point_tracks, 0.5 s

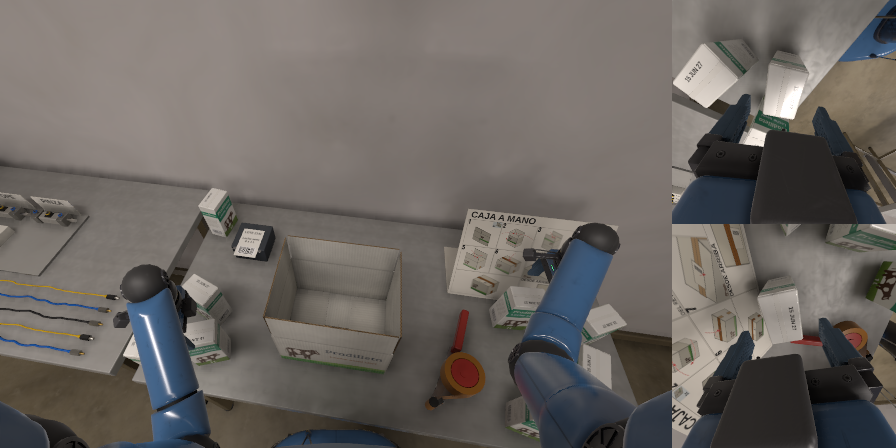R 542 174 831, 0 62 78, -10 78 -62, 94. L -362 251 769, -1 61 79, 23 77 -60, 90. Base. Head 0 52. Camera 975, 0 -62 -78
0: (565.7, 265.1, 0.737)
1: (533.3, 269.8, 0.866)
2: (546.4, 308.9, 0.796)
10: (167.1, 305.3, 0.675)
11: (186.1, 347.9, 0.736)
12: (188.7, 304.4, 0.802)
base: (0.000, 0.000, 0.000)
head: (0.001, 0.900)

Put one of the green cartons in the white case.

0: (565.5, 265.0, 0.737)
1: (533.0, 269.7, 0.866)
2: (546.3, 308.9, 0.796)
10: (171.7, 309.7, 0.694)
11: (189.9, 350.8, 0.755)
12: (192.0, 308.1, 0.821)
